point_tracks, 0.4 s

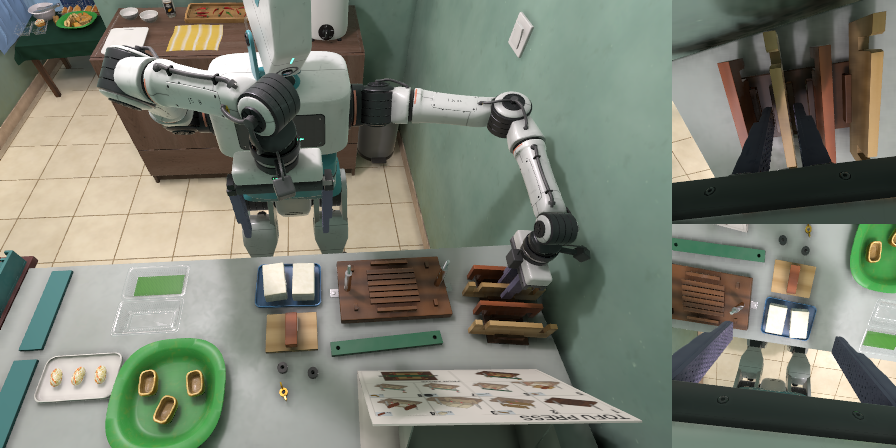R -88 5 684, -2 59 80, -100 6 -7, 128. L 429 162 958, -2 59 81, -6 80 -59, 26. Base. Camera 1712, 2 -59 -80
0: (279.3, 180.0, 0.588)
1: (326.9, 223.1, 0.689)
2: (244.4, 228.1, 0.679)
10: (525.0, 263.2, 0.862)
11: (506.6, 295.6, 0.945)
12: (502.9, 279.2, 0.972)
base: (0.000, 0.000, 0.000)

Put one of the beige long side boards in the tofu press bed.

0: (279.3, 180.1, 0.588)
1: (326.9, 223.2, 0.689)
2: (244.4, 228.3, 0.679)
10: (524.9, 263.6, 0.861)
11: (505.5, 291.2, 0.952)
12: (503.8, 284.1, 0.964)
